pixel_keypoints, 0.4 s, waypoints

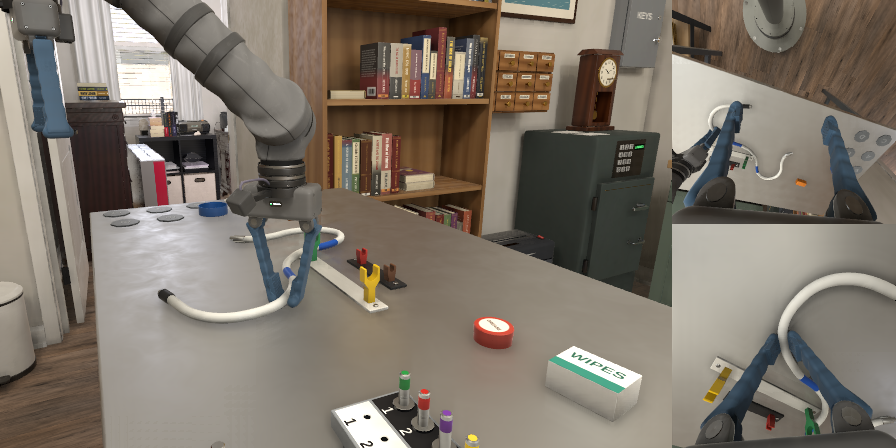R -72 101 679, 0 96 28, -96 -8 27, 12. L -408 -139 673, 0 96 27, -60 -21 77, 124. Camera 300, 0 -96 -27

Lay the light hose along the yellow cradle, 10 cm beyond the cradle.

R450418479459544487445545471 L202220500
